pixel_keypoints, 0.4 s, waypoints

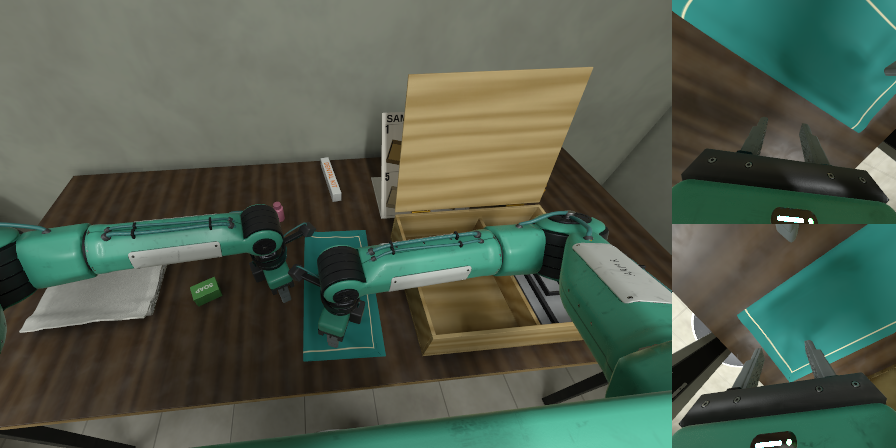R 6 216 641, -1 66 75, 31 -71 63, 60. L -126 146 704, 4 65 76, 43 67 -60, 48. Base. Head -6 49. Camera 687, 0 -66 -75

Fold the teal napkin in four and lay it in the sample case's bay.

R554640477534698488556656472 L452653345477702369453673362 B500500500
